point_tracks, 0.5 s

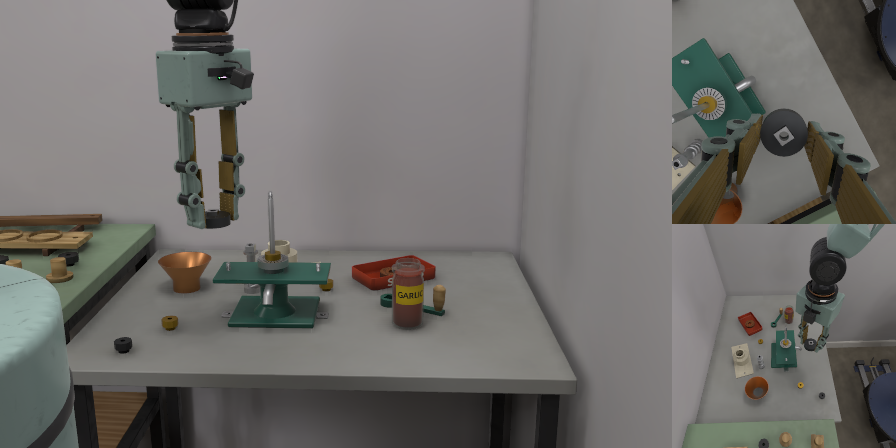R -192 -26 1173, 1 96 26, -67 20 -72, 52. Base. Camera 512, -1 -96 -27
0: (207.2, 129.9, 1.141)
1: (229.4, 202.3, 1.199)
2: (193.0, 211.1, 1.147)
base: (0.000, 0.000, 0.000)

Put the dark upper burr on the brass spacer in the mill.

0: (254.6, 88.6, 1.196)
1: (272.0, 159.9, 1.251)
2: (243.6, 165.9, 1.206)
